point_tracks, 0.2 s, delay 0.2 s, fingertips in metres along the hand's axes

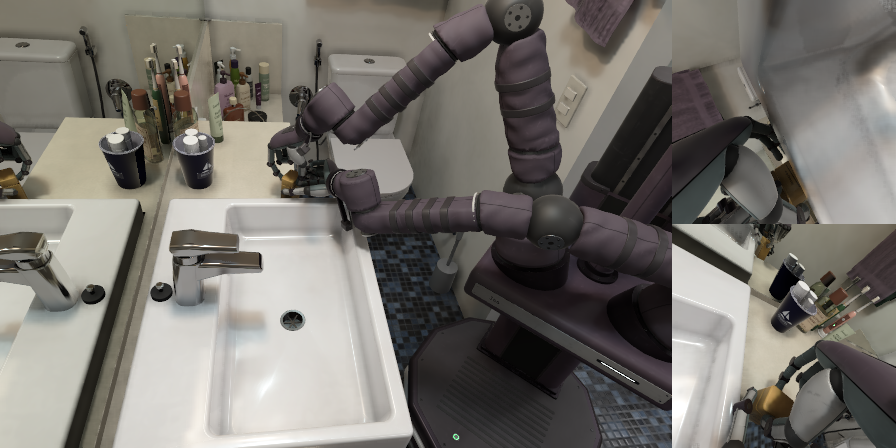R -117 -117 1090, -1 68 74, -91 -31 28, 18, tips 20 13 140, 21 56 141, 7 37 66, -10 36 58, -23 36 51. L -104 -96 1111, -90 3 43, -39 39 -83, 68, tips 15 0 140, 24 -83 141, 6 -83 141, -8 -32 70, -22 -32 63. Camera 741, 10 -73 -68
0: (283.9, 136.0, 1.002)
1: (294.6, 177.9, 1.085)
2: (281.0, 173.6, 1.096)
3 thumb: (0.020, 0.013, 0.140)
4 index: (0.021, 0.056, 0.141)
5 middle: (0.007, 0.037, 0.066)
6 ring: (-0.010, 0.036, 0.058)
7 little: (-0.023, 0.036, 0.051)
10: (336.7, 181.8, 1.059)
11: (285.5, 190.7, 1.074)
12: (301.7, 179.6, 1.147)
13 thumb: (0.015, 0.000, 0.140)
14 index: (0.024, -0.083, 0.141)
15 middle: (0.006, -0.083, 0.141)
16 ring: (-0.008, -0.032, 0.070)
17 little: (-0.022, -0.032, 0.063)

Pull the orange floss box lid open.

0: (284.0, 136.0, 1.002)
1: (291.7, 177.1, 1.087)
2: (283.9, 174.5, 1.093)
3 thumb: (0.024, 0.051, 0.129)
4 index: (0.021, 0.021, 0.121)
5 middle: (0.007, 0.036, 0.066)
10: (336.7, 181.8, 1.059)
11: (286.6, 190.0, 1.079)
12: (300.8, 180.3, 1.143)
13 thumb: (0.015, -0.004, 0.140)
14 index: (0.024, -0.076, 0.141)
15 middle: (0.006, -0.075, 0.141)
16 ring: (-0.008, -0.032, 0.071)
